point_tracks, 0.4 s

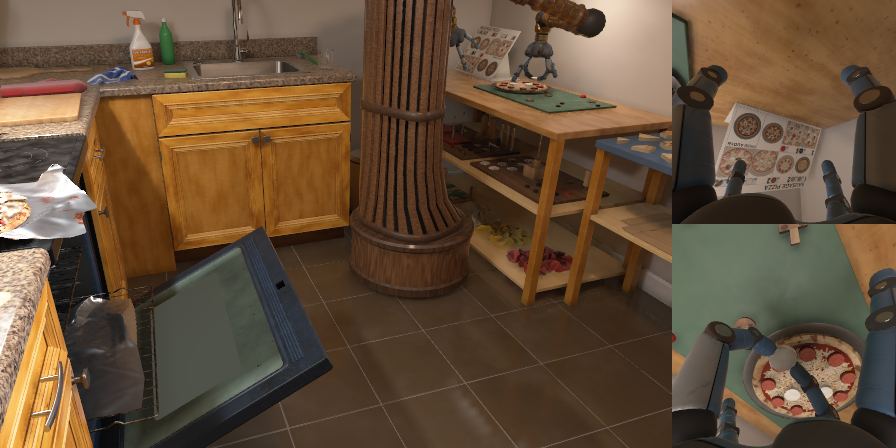R 974 -708 2592, -1 91 42, -45 -38 81, 34, tips 0 -28 162, 137 0 165, 0 26 162, -137 0 165. L 667 -925 2901, 36 53 77, -91 38 16, 195, tips 0 110 179, 110 0 179, 0 -110 179, -110 0 179. Base. Camera 1353, 0 -90 -43
0: (537.8, 53.0, 2.541)
1: (537.9, 79.4, 2.570)
2: (529.5, 77.6, 2.614)
3: (0.000, -0.028, 0.162)
4: (0.137, 0.000, 0.165)
5: (0.000, 0.026, 0.162)
6: (-0.137, 0.000, 0.165)
10: (452.6, 36.8, 2.808)
11: (438.2, 62.8, 2.918)
12: (475.3, 45.8, 2.884)
13: (0.000, 0.110, 0.179)
14: (0.110, 0.000, 0.179)
15: (0.000, -0.110, 0.179)
16: (-0.110, 0.000, 0.179)
base: (0.000, 0.000, 0.000)

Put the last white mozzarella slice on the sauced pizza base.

0: (527.1, 56.6, 2.623)
1: (527.6, 82.1, 2.655)
2: (518.9, 80.4, 2.694)
3: (0.000, -0.027, 0.162)
5: (0.000, 0.024, 0.162)
10: (452.5, 36.8, 2.809)
11: (438.1, 62.8, 2.918)
12: (475.2, 45.8, 2.885)
